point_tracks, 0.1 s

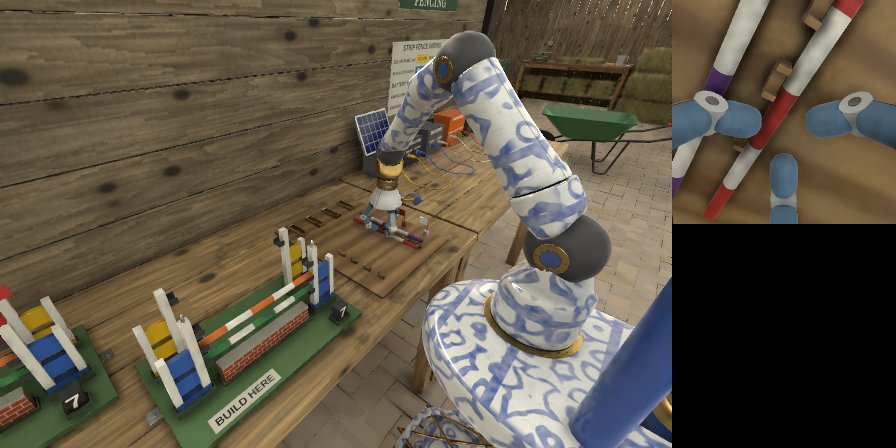R 143 21 979, 0 85 53, -69 38 -62, 31, tips 0 -24 133, 20 11 133, -20 11 133. Base. Camera 1407, 0 -85 -53
0: (385.2, 194.7, 0.916)
1: (386.6, 226.6, 0.995)
2: (376.8, 233.2, 0.963)
3: (0.000, -0.024, 0.133)
4: (0.020, 0.011, 0.133)
5: (-0.020, 0.011, 0.133)
base: (0.000, 0.000, 0.000)

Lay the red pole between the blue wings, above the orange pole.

0: (384.1, 197.9, 0.918)
1: (385.7, 229.5, 0.997)
2: (375.8, 236.1, 0.965)
3: (0.000, -0.023, 0.133)
5: (-0.021, 0.012, 0.133)
